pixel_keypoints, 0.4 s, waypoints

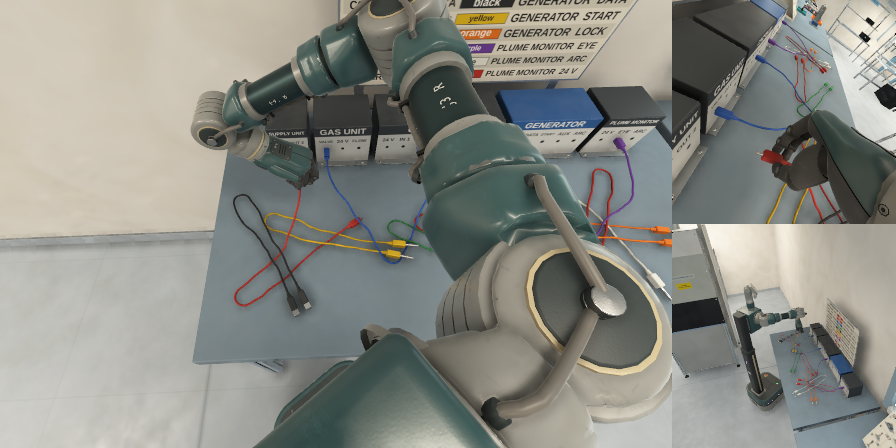R -79 -102 686, 7 38 92, 99 6 -9, 7, tips 14 33 124, 25 56 126, 7 55 125, -10 43 56, -22 42 51. Base. Head -37 60. Camera 1440, 0 -49 -87

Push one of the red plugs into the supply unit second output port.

R450390546456436538465435541t502518494i497491497m499493496r500500500l500500500 B500500500 E500500
